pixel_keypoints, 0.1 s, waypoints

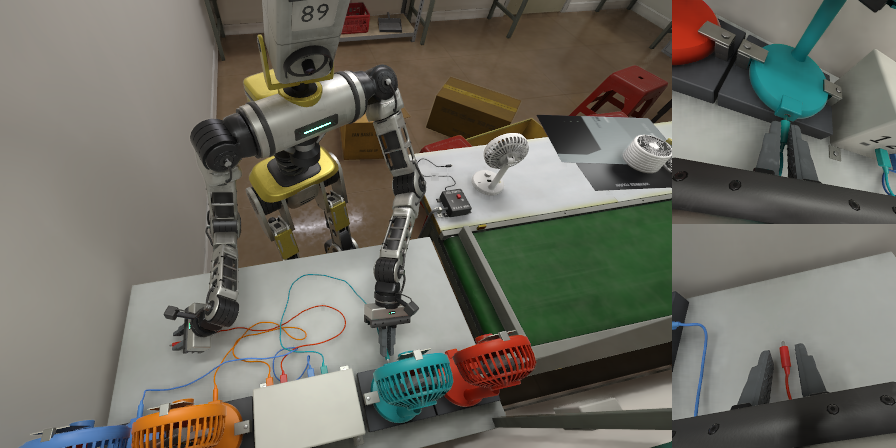R -418 308 805, -73 50 46, -22 -82 53, 27. L 132 328 788, 0 100 4, -94 1 -33, 10. Base. Camera 885, 2 -55 -83

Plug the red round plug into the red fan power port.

R367651517342688515343661515 L553626487548696489555694485 B500500500
